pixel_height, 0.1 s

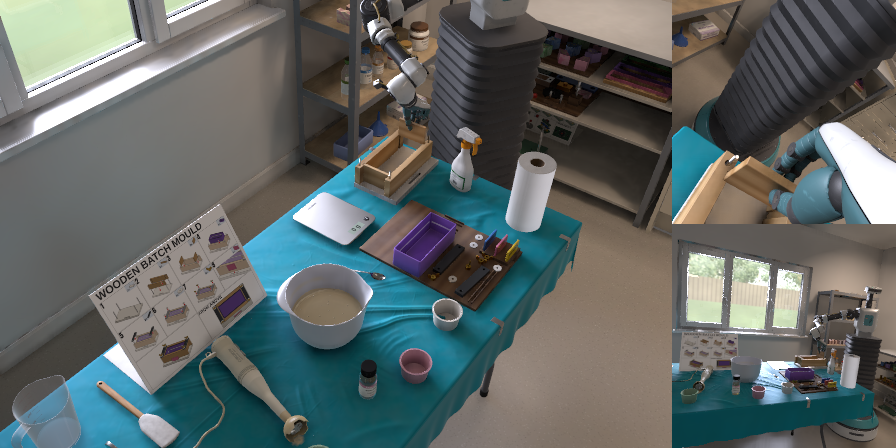R 262 1296 1941, 2 100 -2, 63 0 78, 5, tips 14 36 124, 24 56 126, 7 57 126, -11 43 56, -22 42 51. Base. Camera 1434, 0 67 74, 100 0 0

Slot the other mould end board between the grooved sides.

R411125137500500500495t501514496i498492497m499494497r501499500l501499501
